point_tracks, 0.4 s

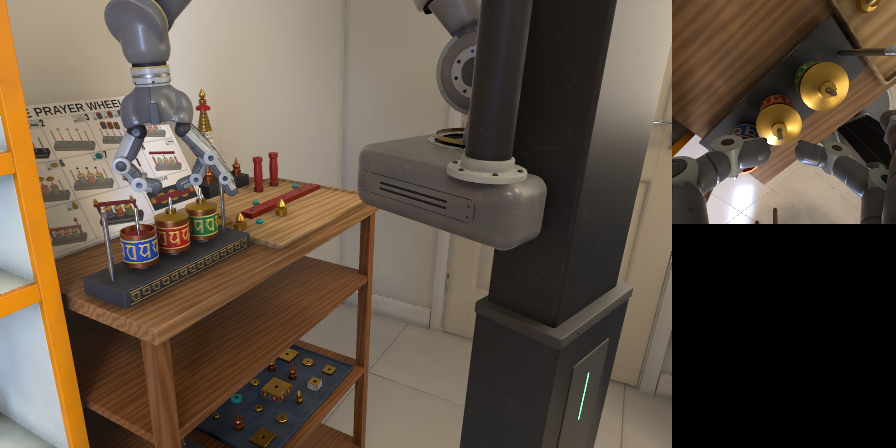R -285 -60 877, 5 94 34, 96 -14 22, 22, tips 0 -25 158, 30 102 173, 0 20 161, -30 101 173. Base. Camera 396, 2 -94 -34
0: (157.6, 118.2, 0.836)
1: (156.9, 189.9, 0.872)
2: (182.0, 187.0, 0.882)
3: (0.000, -0.025, 0.158)
4: (0.030, 0.102, 0.173)
5: (0.000, 0.020, 0.161)
6: (-0.030, 0.101, 0.173)
base: (0.000, 0.000, 0.000)

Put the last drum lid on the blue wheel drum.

0: (169.5, 93.2, 0.879)
1: (168.3, 162.9, 0.914)
2: (194.7, 159.2, 0.928)
3: (0.000, -0.026, 0.158)
4: (0.030, 0.124, 0.157)
5: (0.000, 0.024, 0.161)
6: (-0.030, 0.123, 0.158)
